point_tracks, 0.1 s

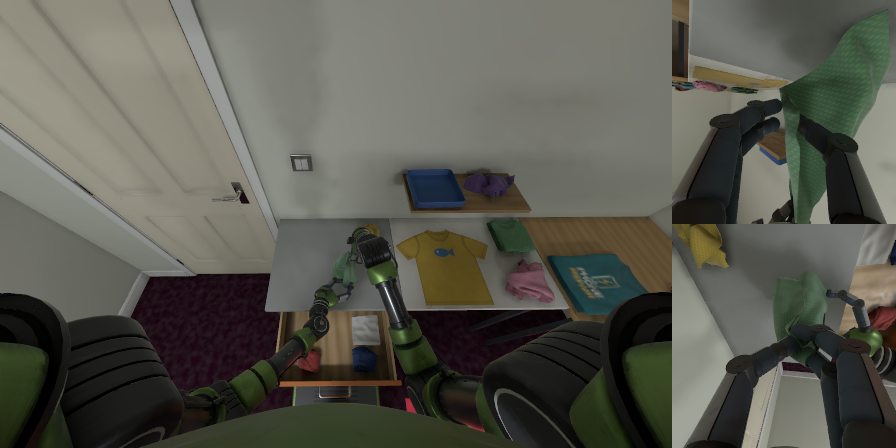R 63 104 840, -17 41 89, 1 91 -42, 0, tips 0 9 139, 12 16 143, -12 11 149. L 47 251 934, 72 -25 65, -63 -64 44, 5, tips 0 11 145, 12 -11 147, -12 -11 147. Base. Head 0 55. Camera 1816, 0 -57 -82
0: (360.7, 239.8, 0.732)
1: (351.7, 248.3, 0.844)
2: (352.0, 253.4, 0.835)
3: (0.000, 0.009, 0.139)
4: (0.012, 0.016, 0.143)
5: (-0.012, 0.011, 0.149)
10: (324.9, 296.5, 0.855)
11: (344.4, 281.0, 0.939)
12: (348.2, 285.4, 0.928)
13: (0.000, 0.011, 0.145)
14: (0.012, -0.011, 0.147)
15: (-0.012, -0.011, 0.147)
base: (0.000, 0.000, 0.000)
head: (-0.001, 0.959)

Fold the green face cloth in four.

0: (360.7, 239.8, 0.732)
1: (351.7, 248.2, 0.844)
2: (351.9, 253.4, 0.835)
3: (0.000, 0.026, 0.127)
4: (0.012, 0.006, 0.139)
5: (-0.012, -0.021, 0.132)
10: (324.6, 296.0, 0.857)
11: (344.5, 280.9, 0.940)
12: (347.6, 284.6, 0.931)
13: (0.000, 0.006, 0.145)
14: (0.012, -0.006, 0.147)
15: (-0.012, -0.006, 0.147)
